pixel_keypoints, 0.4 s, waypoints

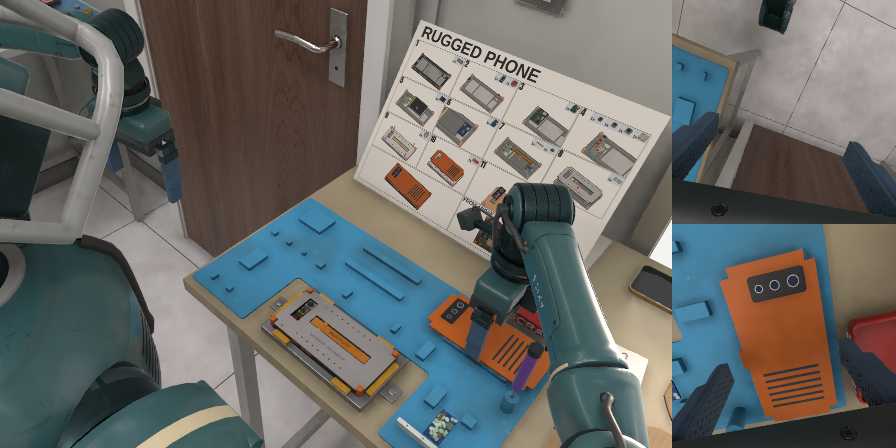R 214 138 760, -4 73 69, 67 -49 56, 93. L -279 -67 815, -4 73 68, -84 -39 37, 110. Base. Camera 1495, 3 -73 -68

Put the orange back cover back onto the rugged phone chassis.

R673577523630701521673628519 B500500500
